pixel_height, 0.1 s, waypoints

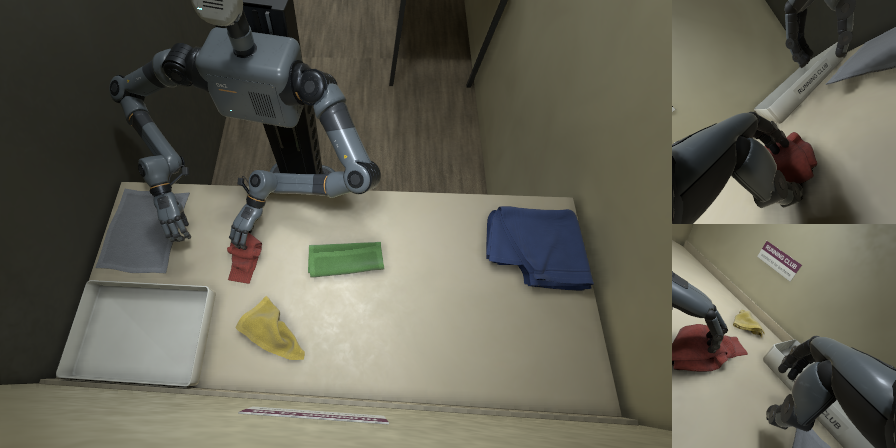R -550 1086 442, 13 93 -35, 28 -37 -88, 49, tips 16 14 123, 27 80 125, 6 80 125, -16 80 121. L -373 1166 445, -16 94 -30, 43 34 84, 55, tips 17 -11 124, 27 -83 125, 6 -83 125, -16 -83 121. Base. Camera 1196, -3 92 39, 100 4 0

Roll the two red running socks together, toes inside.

R184228110500501500499t500500500i500499500m500500500r500500500 L243236026502500499501t500502500i500500500m500500500r500500500 B500500499
